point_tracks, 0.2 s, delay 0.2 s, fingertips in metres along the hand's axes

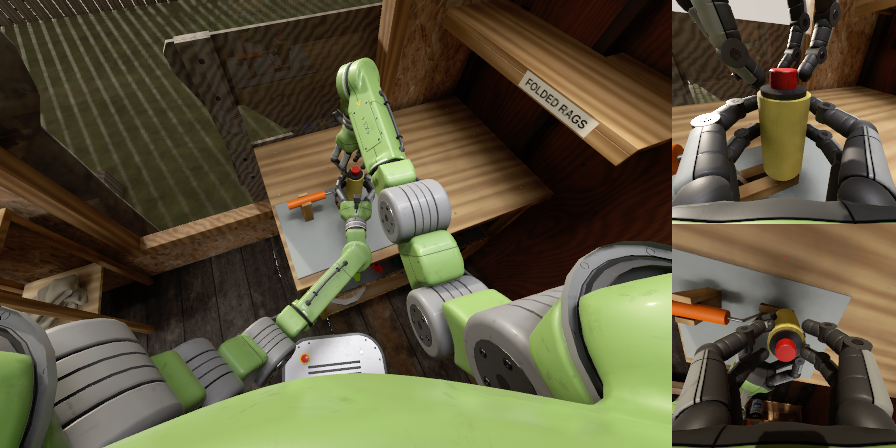R 47 -173 749, 0 50 87, 81 -51 29, 39, tips 19 -27 147, 18 28 147, -18 28 147, -18 -27 147. L 60 -135 791, 2 -87 49, 100 2 -1, 47, tips 19 31 146, 18 -32 146, -18 -32 146, -18 31 146. Base. Camera 1514, 0 -49 -87
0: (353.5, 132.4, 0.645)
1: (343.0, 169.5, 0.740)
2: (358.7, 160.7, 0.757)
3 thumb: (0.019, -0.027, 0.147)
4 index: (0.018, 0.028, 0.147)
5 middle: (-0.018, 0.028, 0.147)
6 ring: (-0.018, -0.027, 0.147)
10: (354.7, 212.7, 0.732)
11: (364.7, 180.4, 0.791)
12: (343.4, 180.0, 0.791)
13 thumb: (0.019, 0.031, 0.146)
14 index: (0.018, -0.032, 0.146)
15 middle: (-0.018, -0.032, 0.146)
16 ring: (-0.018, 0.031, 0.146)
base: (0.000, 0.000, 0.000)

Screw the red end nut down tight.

0: (352.7, 132.8, 0.645)
1: (343.3, 170.6, 0.739)
2: (357.3, 160.4, 0.759)
3 thumb: (0.019, -0.028, 0.147)
10: (354.8, 212.8, 0.733)
11: (362.4, 180.6, 0.791)
12: (345.9, 180.3, 0.792)
13 thumb: (0.019, 0.014, 0.141)
14 index: (0.018, -0.006, 0.139)
15 middle: (-0.018, -0.007, 0.138)
16 ring: (-0.018, 0.007, 0.139)
